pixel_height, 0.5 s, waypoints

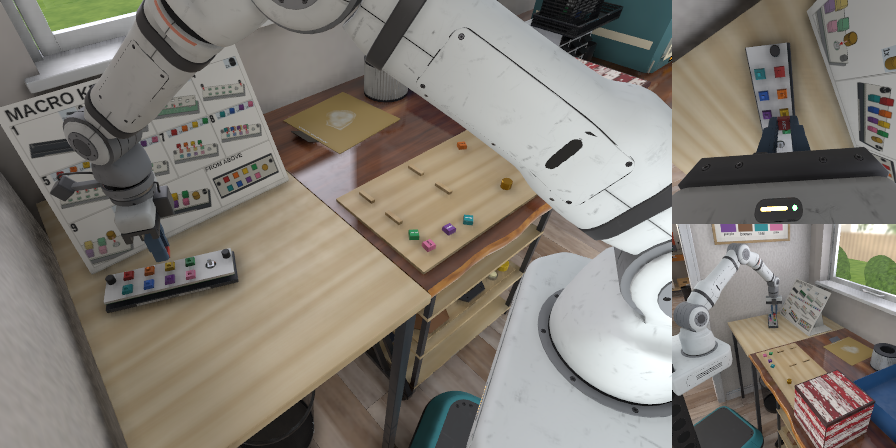R -307 503 469, 0 100 0, -26 0 97, 17. Base. Camera 577, -3 70 72, 100 4 0

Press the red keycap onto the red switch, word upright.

R120259066500500501483 B500500500
